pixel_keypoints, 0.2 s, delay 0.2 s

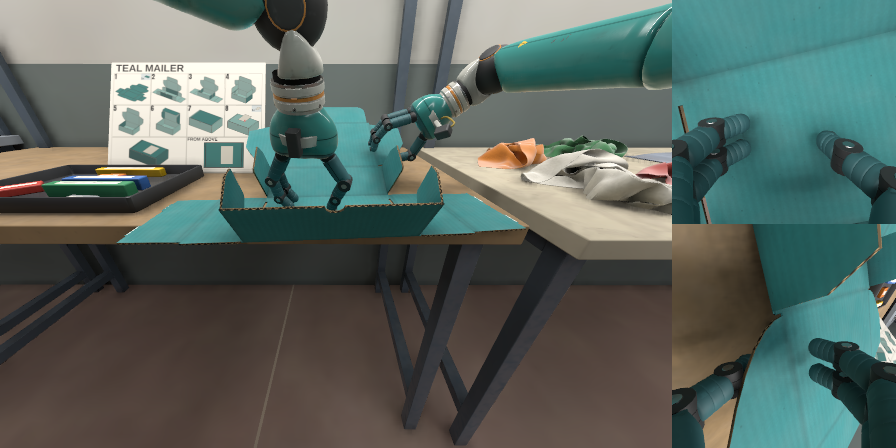R 105 -164 507, -75 46 47, -66 -47 -59, 40, tips 0 -29 145, 12 28 147, -12 28 147. L -41 -38 374, 1 70 71, 98 14 -15, 53, tips 0 35 145, 12 -35 146, -12 -35 146. Base. Head 0 28. Camera 963, 0 -88 -47

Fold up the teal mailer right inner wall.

R601321435551391444540368396t500499501i500500500m500500500 L467375523501483512450473518t500514501i500500500m500495502 B500500500
